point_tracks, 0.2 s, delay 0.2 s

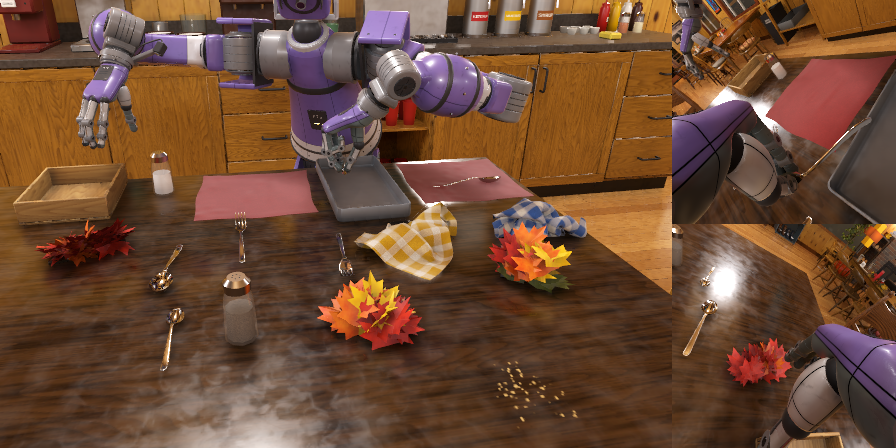R -455 -186 1084, 0 90 44, -26 42 -87, 96, tips 15 -12 123, 21 106 124, 4 106 125, -13 107 122. L 11 -123 1083, -4 89 45, 95 18 -26, 0, tips 14 -34 123, 22 -47 124, 7 -49 124, -10 -44 56. Base. Camera 1258, 0 -90 -44
0: (104.2, 73.8, 1.031)
1: (132.2, 125.8, 1.134)
2: (97.2, 141.1, 1.033)
3: (0.015, -0.012, 0.123)
4: (0.021, 0.106, 0.124)
5: (0.004, 0.106, 0.125)
6: (-0.013, 0.107, 0.122)
10: (343.2, 106.2, 1.029)
11: (344.9, 164.5, 1.080)
12: (335.7, 163.0, 1.085)
13: (0.014, -0.034, 0.123)
14: (0.022, -0.047, 0.124)
15: (0.007, -0.049, 0.124)
16: (-0.010, -0.044, 0.056)
base: (0.000, 0.000, 0.000)

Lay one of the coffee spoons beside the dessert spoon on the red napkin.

0: (104.3, 73.9, 1.031)
1: (132.2, 125.8, 1.134)
2: (97.1, 141.2, 1.033)
10: (379.0, 101.1, 1.066)
11: (377.9, 157.6, 1.118)
12: (369.6, 155.5, 1.126)
13: (0.015, -0.049, 0.118)
14: (0.020, -0.038, 0.120)
15: (0.005, -0.043, 0.121)
